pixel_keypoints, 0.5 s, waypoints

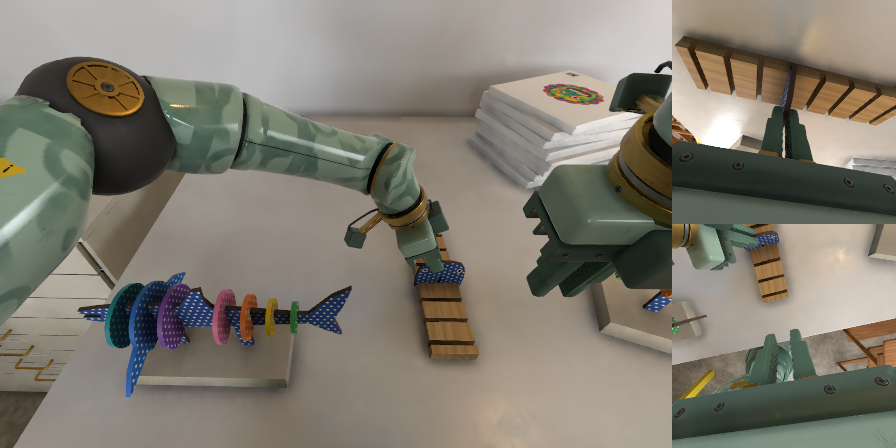R 196 51 286, 2 60 80, 100 1 -3, 16. L 164 63 532, 50 64 59, 2 -69 73, 5. Base. Head 0 43. Camera 485, 0 -73 -69

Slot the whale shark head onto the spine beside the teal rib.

R825447500 L574449433599522440602536445 B500500500
